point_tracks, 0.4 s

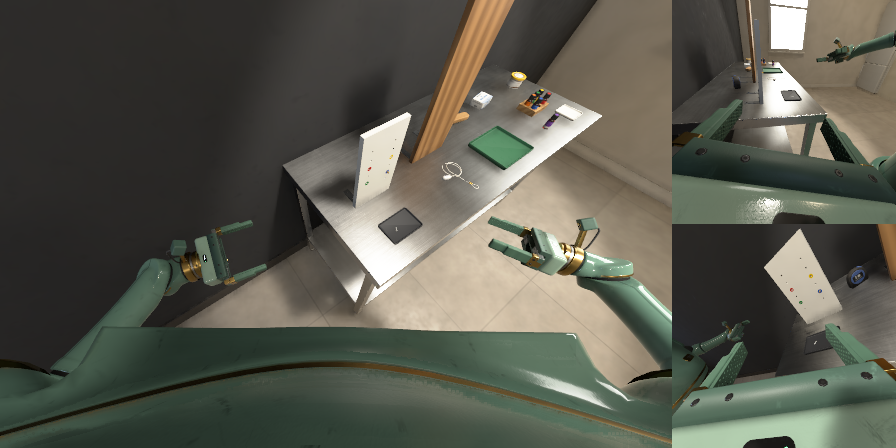R 379 20 542, -85 -41 32, 49 -43 76, 110. L -203 53 565, 91 -32 27, 39 87 -30, 110. Base. Camera 1431, 0 -51 -86
0: (552.9, 254.0, 0.503)
1: (495.4, 245.0, 0.492)
2: (493.3, 219.7, 0.591)
10: (201.8, 262.0, 0.533)
11: (261.0, 268.8, 0.545)
12: (246.1, 221.8, 0.585)
base: (0.000, 0.000, 0.000)

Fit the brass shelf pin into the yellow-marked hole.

0: (549.7, 255.7, 0.511)
1: (493.1, 246.9, 0.500)
2: (491.4, 221.6, 0.598)
10: (203.8, 263.2, 0.541)
11: (262.1, 269.9, 0.554)
12: (247.3, 223.4, 0.593)
base: (0.000, 0.000, -0.001)
